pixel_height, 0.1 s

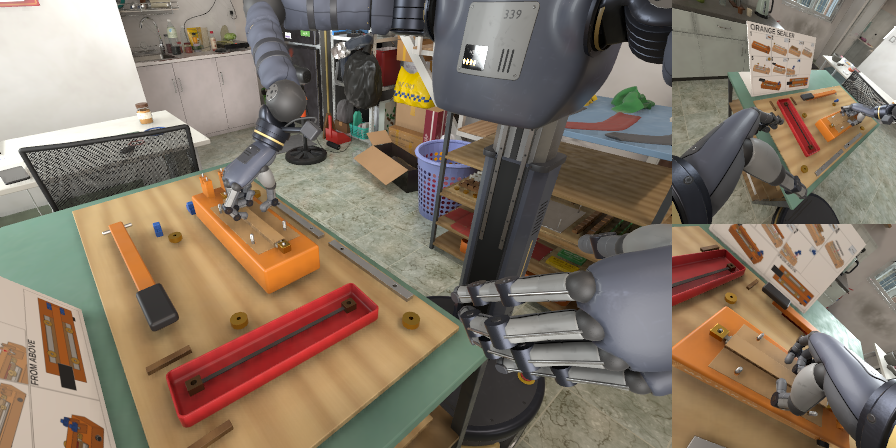R -167 356 591, -1 100 0, -77 0 -63, 14, tips 17 26 106, 17 68 108, 7 44 74, -10 40 66, -21 39 59. L 147 186 213, -19 57 80, 92 -18 34, 96, tips 15 12 123, 21 -106 124, 4 -106 125, -13 -107 122, -28 -104 102. Base. Camera 441, -2 54 84, 100 3 0

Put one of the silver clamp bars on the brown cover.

R270212099500500500499t500499500i500500500m500500499r500500499l500500500 L533272255 B500500500
